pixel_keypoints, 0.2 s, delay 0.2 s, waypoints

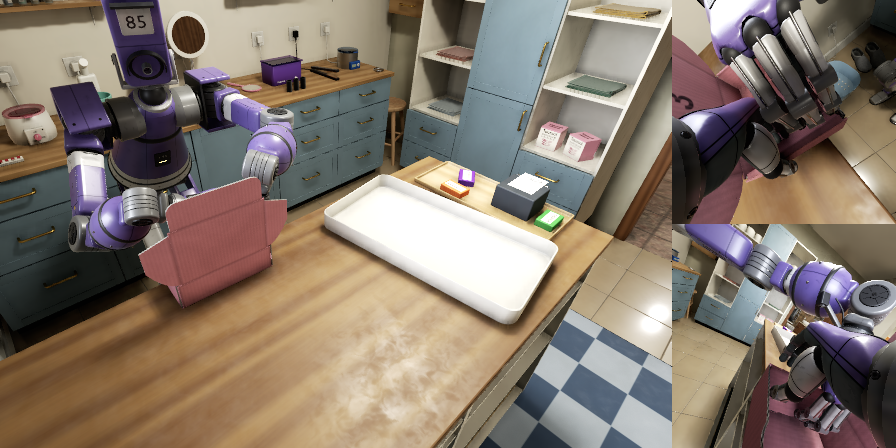R -275 -15 1010, 36 50 79, 76 -65 7, 41, tips 15 18 125, 21 75 125, 4 75 125, -13 75 122. L -208 53 1004, 24 63 73, 75 -60 27, 39, tips 15 -20 124, 21 -74 125, 4 -74 125, -13 -75 122. Base. Camera 685, 3 -80 -60

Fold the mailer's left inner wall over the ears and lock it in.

R363450500381502499403477500t500501500m500500501r500500499 L398486503428519504407543502t501498499i500500499m500500500r500502500 B500500500
